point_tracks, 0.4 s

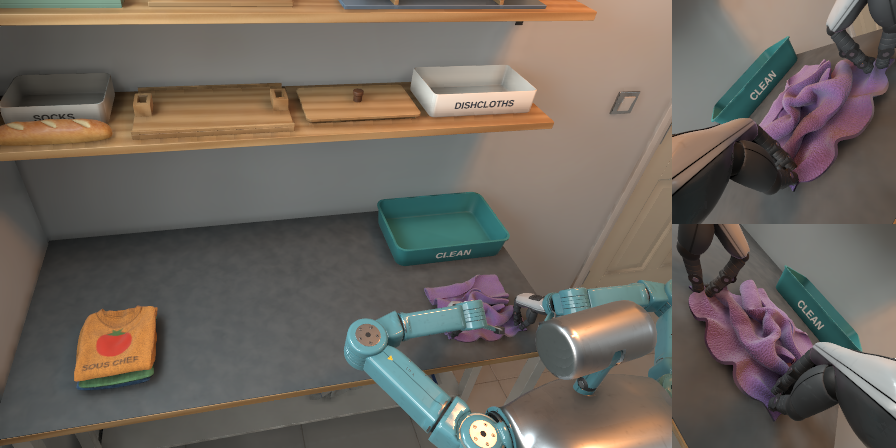R 537 289 1476, -6 76 64, -45 -60 66, 0, tips 15 35 125, 21 50 125, 4 51 125. L 334 305 1435, -7 76 64, -1 65 -76, 0, tips 15 -38 125, 21 -51 126, 5 -52 126. Base. Camera 1950, 7 -76 -64
0: (531.3, 294.3, 1.398)
1: (520.7, 324.2, 1.469)
2: (516.0, 319.2, 1.482)
3: (0.015, 0.035, 0.125)
4: (0.021, 0.050, 0.125)
5: (0.004, 0.051, 0.125)
10: (461.7, 302.1, 1.358)
11: (452.6, 332.8, 1.428)
12: (451.5, 327.1, 1.443)
13: (0.015, -0.038, 0.125)
14: (0.021, -0.051, 0.126)
15: (0.005, -0.052, 0.126)
base: (0.000, 0.000, 0.000)

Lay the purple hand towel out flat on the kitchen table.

0: (534.1, 287.2, 1.387)
1: (523.4, 317.8, 1.457)
2: (518.6, 312.8, 1.471)
3: (0.020, 0.073, 0.106)
4: (0.019, 0.026, 0.113)
5: (0.005, 0.039, 0.118)
10: (462.4, 296.1, 1.344)
11: (453.3, 327.4, 1.414)
12: (452.2, 321.8, 1.429)
13: (0.019, -0.074, 0.106)
14: (0.019, -0.027, 0.113)
15: (0.005, -0.040, 0.119)
